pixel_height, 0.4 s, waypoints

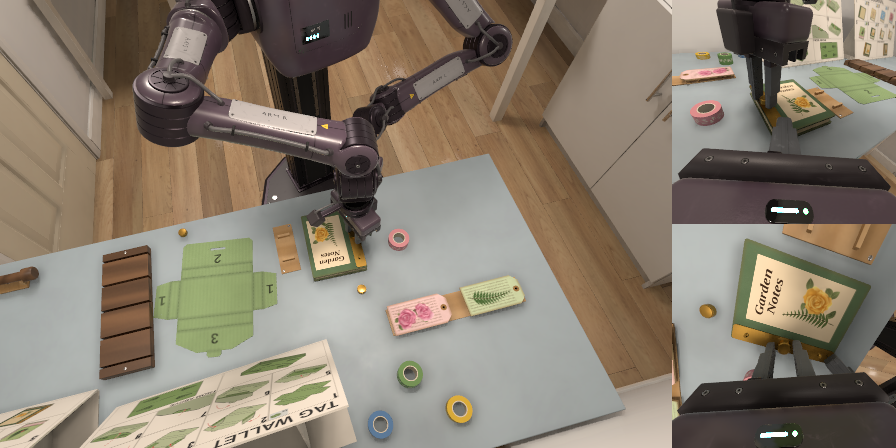R 13 810 413, 0 100 0, -57 0 82, 25. L -4 811 489, -28 32 -91, -96 0 29, 0. Base. Camera 849, -3 88 47, 100 4 0

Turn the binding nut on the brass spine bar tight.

R354232039500500500505 L347204028503500499500 B500500500
